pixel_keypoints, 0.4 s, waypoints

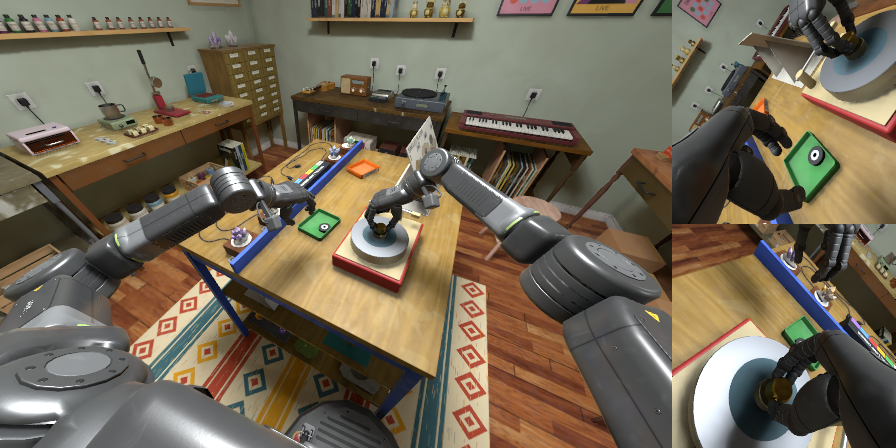R 131 8 645, 0 73 68, -97 -17 18, 21, tips 14 29 124, 24 65 125, 7 66 125, -10 42 56, -22 41 51. L -101 -24 635, 6 49 87, -75 59 -28, 44, tips 15 -17 124, 24 -77 125, 6 -76 125, -10 -40 66, -21 -39 60. Base. Camera 577, 0 -73 -68

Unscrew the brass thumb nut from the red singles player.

R551452498551509486537498511t500498500i500502500m500502500r500500500l501499501 L454447500456495501472477498t500501500i500500500m500500500r500500499l500500500 B499500500
